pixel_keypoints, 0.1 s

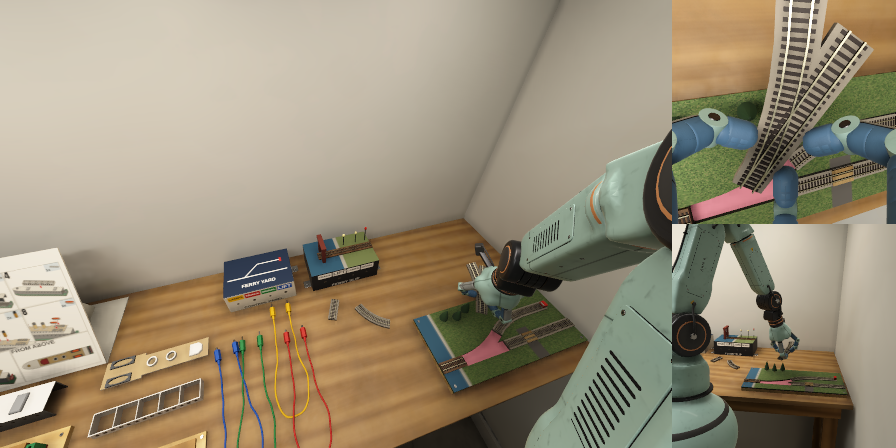R 377 185 650, 20 46 86, 94 15 -30, 32, tips 0 -28 133, 18 12 132, -18 12 132. Base. Camera 682, 0 -73 -68

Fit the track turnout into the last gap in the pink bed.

R669606470642624466658635467t500505498i500496499m500497499 B500500500
